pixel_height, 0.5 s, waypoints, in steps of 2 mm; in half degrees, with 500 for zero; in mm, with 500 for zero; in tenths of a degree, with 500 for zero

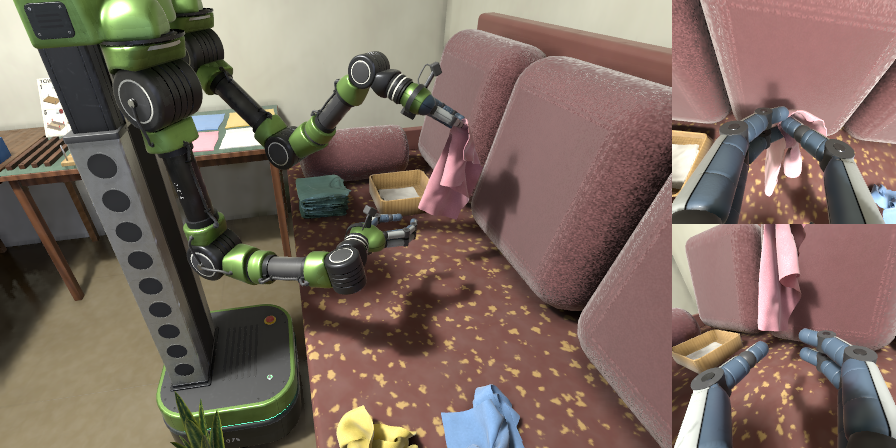R 136 535 811, 82 6 57, 57 0 -82, 34, tips 0 -26 146, 12 25 147, -12 25 147. L 262 326 904, 84 53 13, 17 -2 -99, 0, tips 0 6 145, 12 -4 147, -12 -4 147. Base. Camera 1454, -3 55 84, 100 5 0

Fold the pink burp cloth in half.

R405228457502504499501t500499500i500500500m500500500 L463122570500500500500t500475485i500522488m500520488 B500500500
